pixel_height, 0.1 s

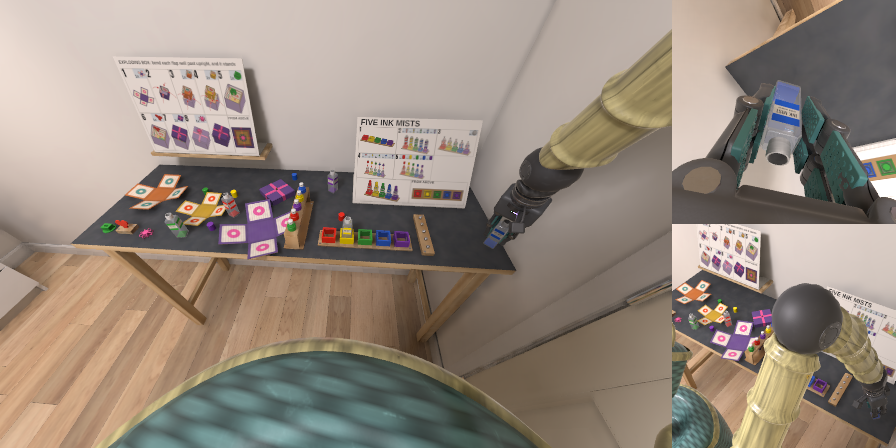R 445 455 404, 20 96 18, -67 0 74, 29. Camera 573, 0 73 69, 100 0 0

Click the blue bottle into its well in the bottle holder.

R479227121500483500490
